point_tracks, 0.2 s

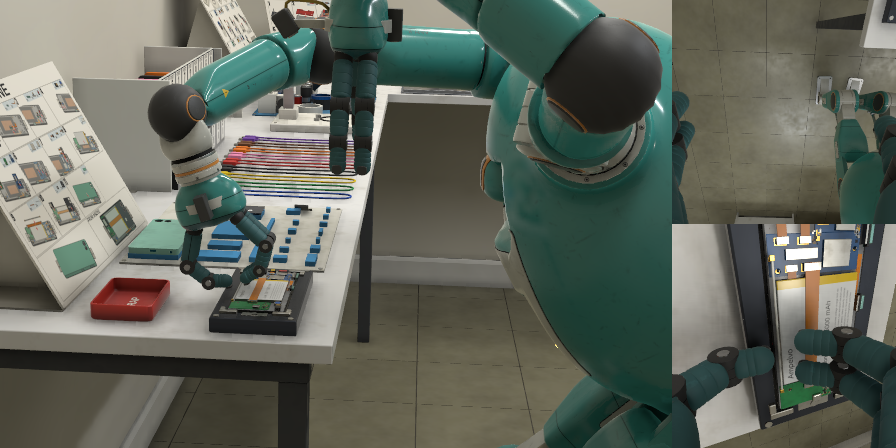R -125 78 1445, 31 92 23, 95 -28 -15, 13, tips 0 -15 130, 12 15 130, -12 15 130. L 19 -80 1106, -2 96 26, 9 -26 96, 126, tips 0 75 145, 12 -74 147, -12 -74 147. Base. Camera 1251, 2 -96 -26
0: (206.8, 197.1, 1.418)
1: (226.1, 286.9, 1.448)
2: (249.7, 280.1, 1.443)
3: (0.000, -0.015, 0.130)
4: (0.012, 0.015, 0.130)
5: (-0.012, 0.015, 0.130)
10: (357.9, 19.3, 1.075)
11: (359.6, 129.0, 1.176)
12: (349.1, 157.4, 1.036)
13: (0.000, 0.075, 0.145)
14: (0.012, -0.074, 0.147)
15: (-0.012, -0.074, 0.147)
base: (0.000, 0.000, 0.000)

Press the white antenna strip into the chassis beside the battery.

0: (218.2, 202.0, 1.389)
1: (230.6, 294.3, 1.420)
2: (255.3, 289.1, 1.416)
4: (0.012, 0.014, 0.130)
5: (-0.012, 0.014, 0.130)
10: (357.9, 19.3, 1.074)
11: (359.6, 129.0, 1.176)
12: (349.1, 157.5, 1.036)
